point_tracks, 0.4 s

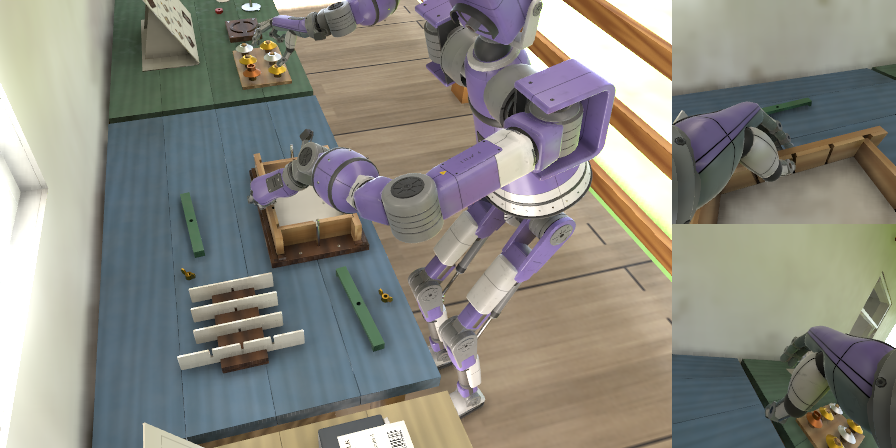R -181 -463 1542, -56 59 58, -75 -66 -5, 67, tips 15 6 124, 23 88 125, 6 88 125, -10 40 66. L -163 -64 1365, -11 29 95, 96 -22 18, 11, tips 15 -33 124, 25 -58 125, 7 -59 125, -10 -39 60. Base. Camera 946, 0 -73 -69
0: (290.4, 15.0, 1.472)
1: (279.8, 61.7, 1.544)
2: (255.2, 39.9, 1.540)
3: (0.015, 0.006, 0.124)
4: (0.023, 0.088, 0.125)
5: (0.006, 0.088, 0.125)
6: (-0.010, 0.040, 0.066)
10: (266.5, 177.5, 1.251)
11: (272.7, 194.8, 1.368)
12: (260.1, 197.5, 1.362)
13: (0.015, -0.033, 0.124)
14: (0.025, -0.058, 0.125)
15: (0.007, -0.059, 0.125)
16: (-0.010, -0.039, 0.060)
base: (0.000, 0.000, 0.000)

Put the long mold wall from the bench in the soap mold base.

0: (290.5, 15.0, 1.472)
1: (279.8, 61.7, 1.544)
2: (255.2, 39.9, 1.540)
5: (0.006, 0.087, 0.125)
10: (266.6, 179.4, 1.254)
11: (270.7, 196.5, 1.370)
12: (262.4, 198.2, 1.366)
13: (0.017, -0.054, 0.117)
14: (0.022, -0.048, 0.122)
15: (0.006, -0.050, 0.121)
